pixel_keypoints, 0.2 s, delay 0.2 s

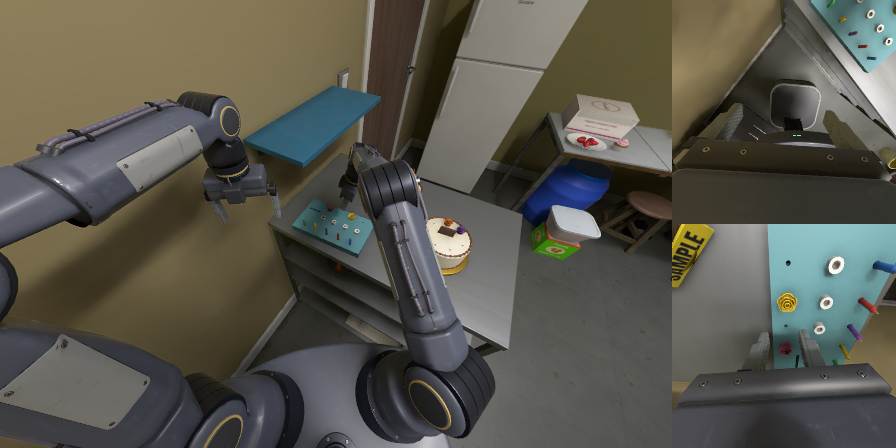R 39 -78 852, -18 57 80, -37 71 -60, 40. L -197 -23 521, 0 64 77, 99 -10 9, 110. Base. Camera 695, 0 -64 -77

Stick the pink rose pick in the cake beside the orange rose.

R504436539497458534490473535 L397421500 B500500500
